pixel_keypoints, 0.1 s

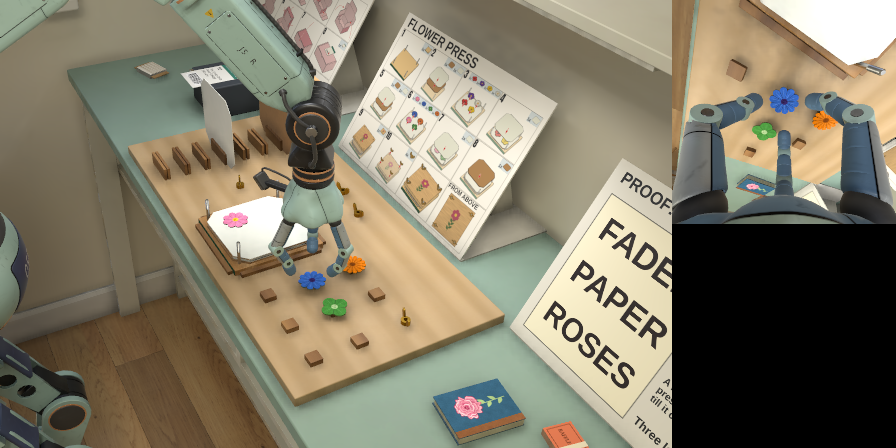R -37 55 1213, -3 80 59, 87 -27 42, 55, tips 0 -36 147, 31 18 147, -31 18 147. Base. Camera 1632, 3 -81 -59

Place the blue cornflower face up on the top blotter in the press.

R476460503452567502497544503t500500500i500500500m500500500 B500500500
